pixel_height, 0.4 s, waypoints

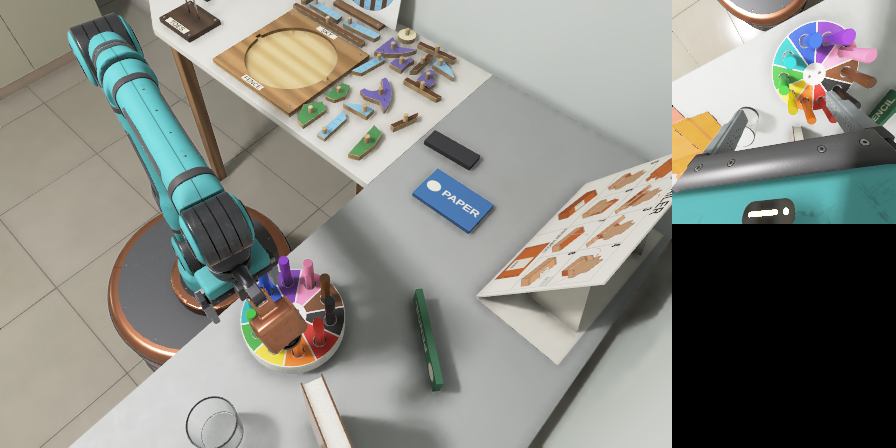R -168 812 374, 1 100 0, 80 -1 60, 110. Base. Camera 1027, -1 84 54, 100 1 0

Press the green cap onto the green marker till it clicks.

done
